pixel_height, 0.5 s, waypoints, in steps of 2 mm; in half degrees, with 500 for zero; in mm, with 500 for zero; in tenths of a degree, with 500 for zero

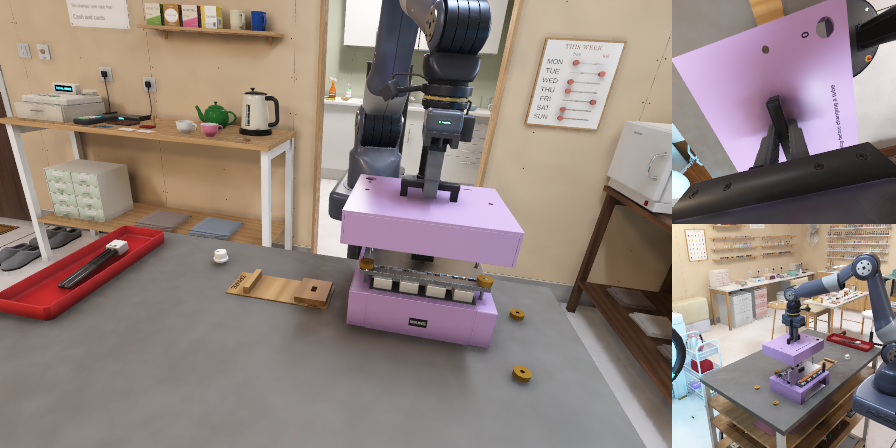R 158 170 565, 0 100 0, 19 0 98, 15. Base. Camera 1290, 2 39 92, 100 -6 0

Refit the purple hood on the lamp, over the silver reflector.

R433195546500500500491
